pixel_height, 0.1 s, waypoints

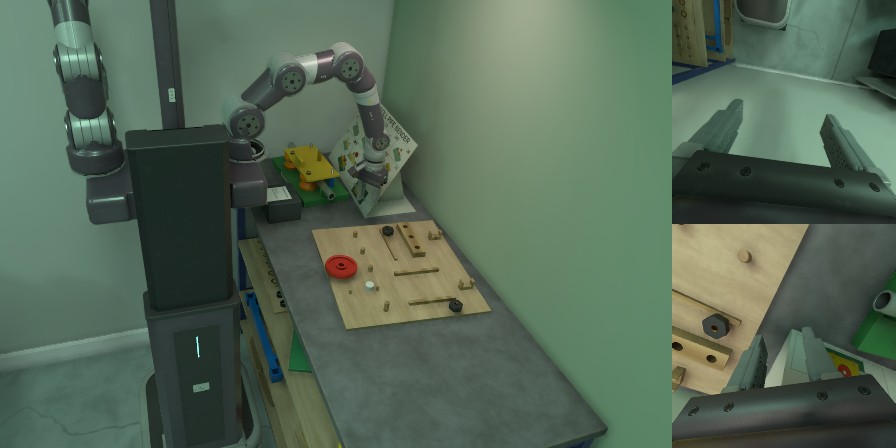R 181 988 1543, -3 100 1, -80 -3 60, 44. L -676 715 1574, 0 100 0, -95 0 -33, 94. Base. Camera 1082, 5 58 81, 100 -8 0

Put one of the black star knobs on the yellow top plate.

R379210077499519499500 L086095366 B500500500
